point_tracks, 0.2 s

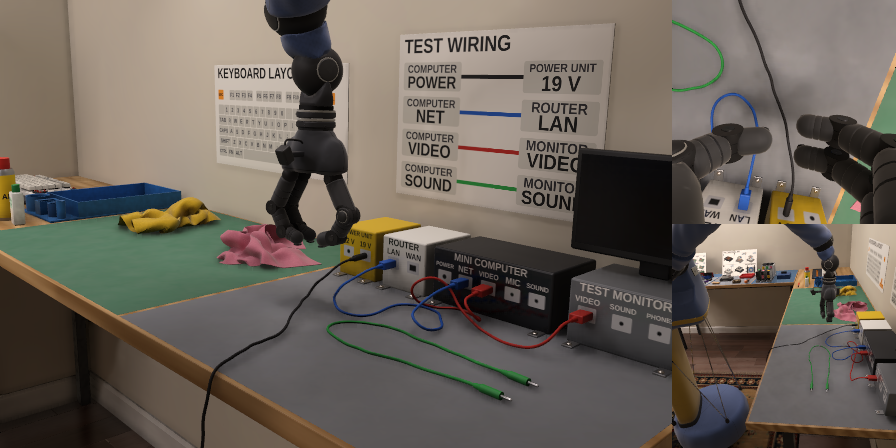R -36 30 1090, -3 98 18, -78 -13 61, 20, tips 0 -22 159, 15 20 160, -15 20 160. Base. Camera 345, 1 -98 -20
0: (313.9, 165.4, 1.069)
1: (321.8, 244.3, 1.078)
2: (302.5, 240.4, 1.103)
3: (0.000, -0.022, 0.159)
4: (0.015, 0.020, 0.160)
5: (-0.015, 0.020, 0.160)
base: (0.000, 0.000, 0.000)

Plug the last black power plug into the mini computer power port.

0: (297.7, 175.2, 1.014)
1: (306.7, 258.2, 1.024)
2: (285.7, 254.0, 1.047)
